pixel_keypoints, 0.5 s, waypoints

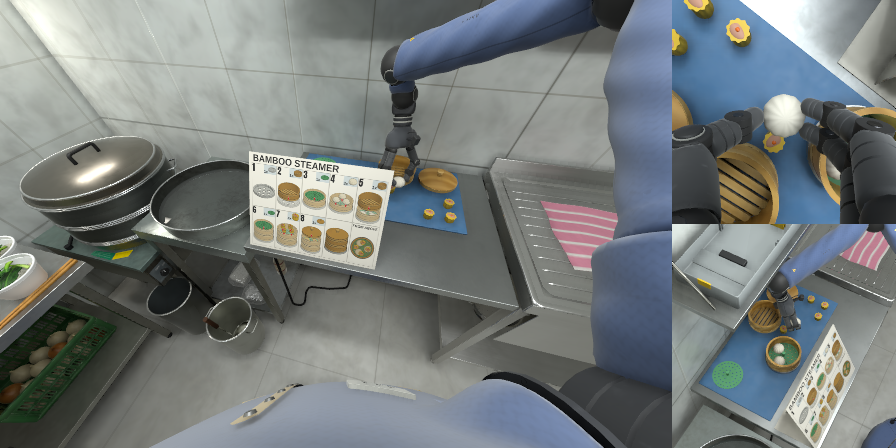R 228 -168 820, 7 87 49, -95 21 -24, 39, tips 0 -34 176, 15 27 178, -15 29 178. Base. Camera 618, 0 -66 -75

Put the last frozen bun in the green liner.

R532375490539427473527429483t500512497i500492498m500491497 B500501500
